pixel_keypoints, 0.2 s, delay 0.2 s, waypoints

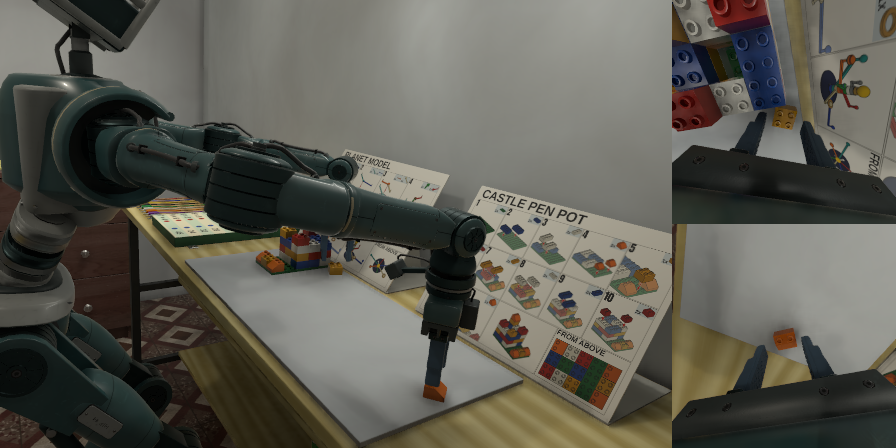R 148 212 745, -9 96 26, 34 -22 92, 48. L 0 76 1214, -8 96 26, 99 4 16, 48. Base. Camera 441, 8 -96 -26

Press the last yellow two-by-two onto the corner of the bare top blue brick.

R610602501595731501602698501 L503477501 B500500500
